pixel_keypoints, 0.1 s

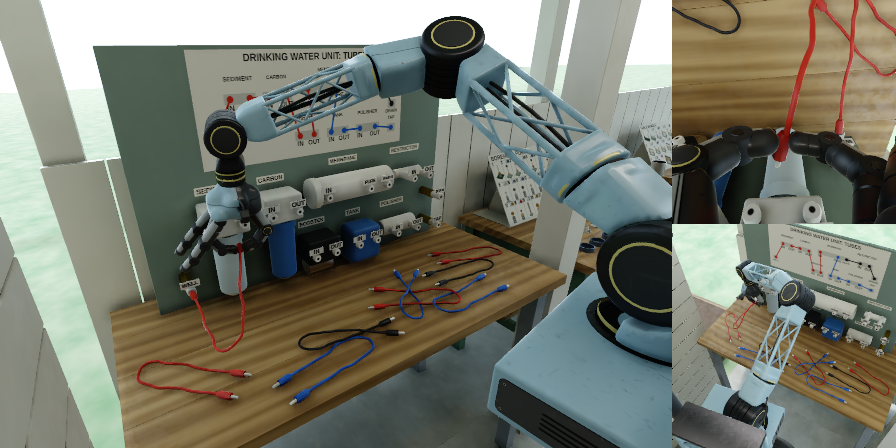R -223 64 883, -2 87 50, -91 18 -36, 8, tips 0 -17 157, 30 120 161, 0 14 158, -30 126 155. Base. Camera 636, -3 -92 -39

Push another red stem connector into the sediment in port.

R383464511393530509385534509t500515492i500505495m500477486r500500500 B500500500
